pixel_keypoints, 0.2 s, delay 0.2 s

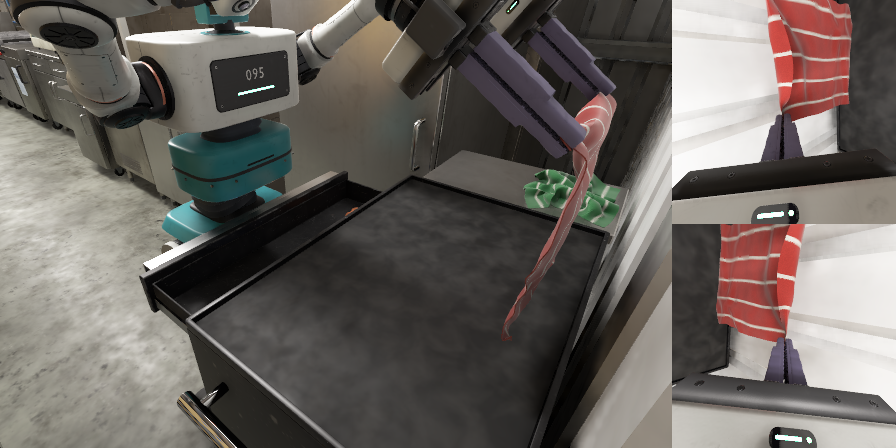R 197 -76 322, 68 73 -6, 46 -49 -73, 3. L 335 -171 473, 60 79 -16, -46 50 73, 3. Base. Camera 1382, 0 -85 -53

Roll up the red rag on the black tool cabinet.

R633217486718377487748345475 L701195490756306491778280484
